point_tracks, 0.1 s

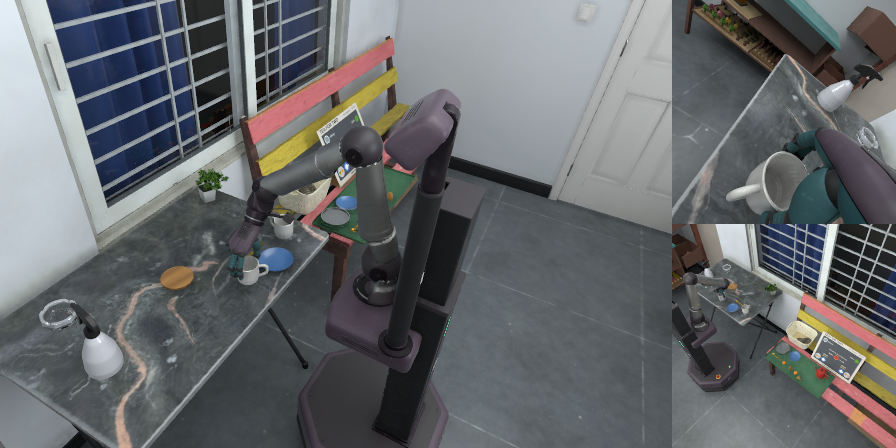R -258 126 1340, -7 78 62, -53 50 -69, 59, tips 15 9 125, 23 83 126, 6 83 126, -10 42 56, -22 42 51. Base. Camera 1771, 7 -78 -62
0: (244.1, 234.9, 1.266)
1: (255.0, 258.9, 1.367)
2: (237.1, 274.3, 1.313)
3: (0.015, 0.009, 0.125)
4: (0.023, 0.083, 0.126)
5: (0.006, 0.083, 0.126)
6: (-0.010, 0.042, 0.056)
7: (-0.022, 0.042, 0.051)
base: (0.000, 0.000, 0.000)

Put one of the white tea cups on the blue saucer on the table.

0: (252.1, 227.6, 1.290)
1: (259.0, 252.2, 1.389)
2: (249.2, 266.0, 1.341)
3: (0.015, 0.024, 0.124)
4: (0.023, 0.077, 0.125)
5: (0.006, 0.073, 0.124)
6: (-0.010, 0.042, 0.057)
7: (-0.021, 0.041, 0.051)
